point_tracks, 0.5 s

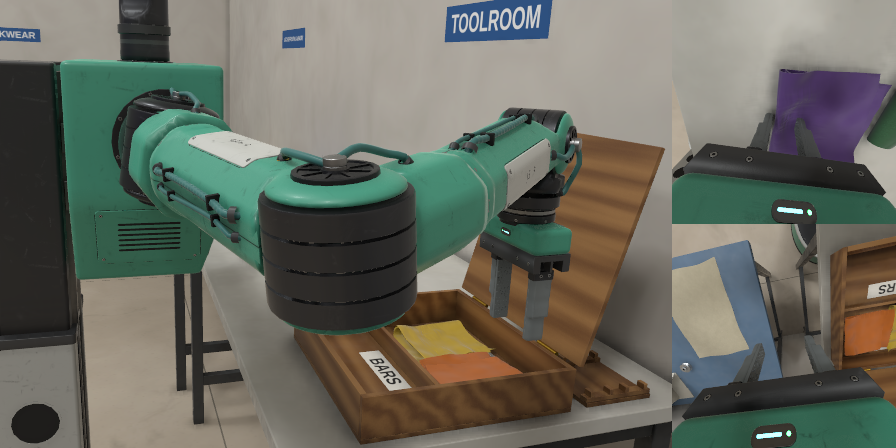R 212 111 760, -3 97 24, -31 -24 92, 60. L -221 85 1748, 2 97 26, 96 -9 25, 33. Base. Camera 1378, 4 -97 -24
0: (524.4, 218.0, 0.731)
1: (534.6, 329.9, 0.723)
2: (496.1, 304.7, 0.797)
10: (251.0, 211.4, 1.717)
11: (263.3, 253.2, 1.755)
12: (243.8, 255.2, 1.741)
base: (0.000, 0.000, 0.000)

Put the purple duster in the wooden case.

0: (524.6, 217.9, 0.731)
1: (534.7, 329.8, 0.724)
2: (496.3, 304.6, 0.797)
10: (253.8, 212.0, 1.719)
11: (264.5, 253.7, 1.756)
12: (250.7, 255.6, 1.747)
